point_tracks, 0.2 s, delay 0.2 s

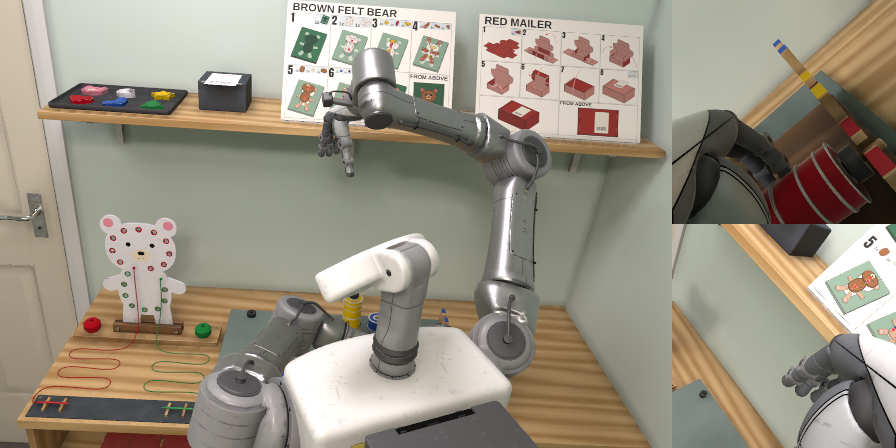R -1 -135 1196, -7 89 45, -37 -45 82, 104, tips 9 -10 133, 25 112 135, 7 113 135, -11 113 131. L 215 371 1481, -17 80 57, 2 58 -81, 51, tips 13 -16 134, 26 -82 135, 7 -83 136, -12 -47 60. Base. Camera 1058, 7 -89 -46
0: (338.6, 103.7, 1.141)
1: (345.8, 170.3, 1.146)
2: (324.2, 149.6, 1.246)
3: (0.009, -0.010, 0.133)
4: (0.025, 0.112, 0.135)
5: (0.007, 0.113, 0.135)
6: (-0.011, 0.113, 0.131)
10: (429.2, 332.8, 1.413)
11: (418.9, 375.2, 1.453)
12: (415.1, 354.1, 1.510)
13: (0.013, -0.016, 0.134)
14: (0.026, -0.082, 0.135)
15: (0.007, -0.083, 0.136)
16: (-0.012, -0.047, 0.060)
base: (0.000, 0.000, 0.000)

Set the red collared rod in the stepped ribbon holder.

0: (338.6, 103.6, 1.141)
1: (345.8, 170.2, 1.145)
2: (324.2, 149.5, 1.246)
10: (429.2, 332.7, 1.413)
11: (419.2, 376.6, 1.449)
12: (415.0, 352.7, 1.514)
13: (0.012, -0.011, 0.134)
14: (0.026, -0.088, 0.135)
15: (0.007, -0.089, 0.135)
16: (-0.012, -0.045, 0.064)
